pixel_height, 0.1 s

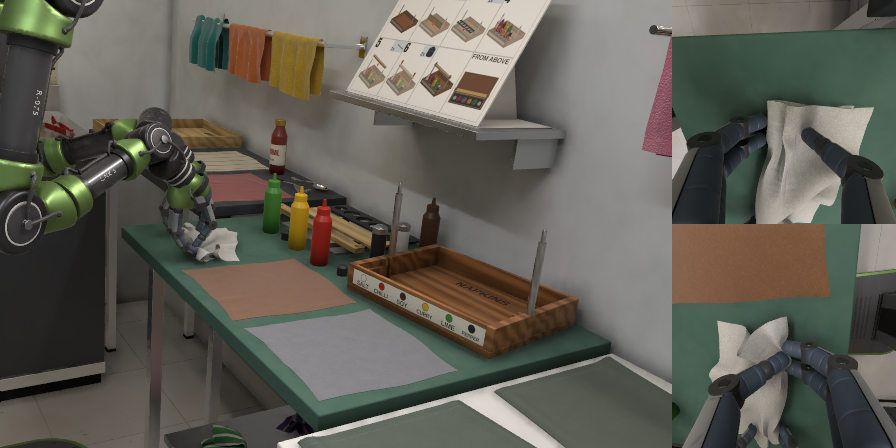R -243 503 1443, 12 99 7, -84 14 -53, 0, tips 0 -3 141, 12 7 145, -12 6 145. L -287 513 1595, 4 100 2, 91 -4 42, 37, tips 0 28 146, 12 -27 147, -12 -27 147. Base. Camera 532, 3 28 96, 100 -10 0

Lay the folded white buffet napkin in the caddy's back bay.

R193245029t500514492i500487493m500486493 L186227015500500500499t500500500i500500500m500500500 B500500500
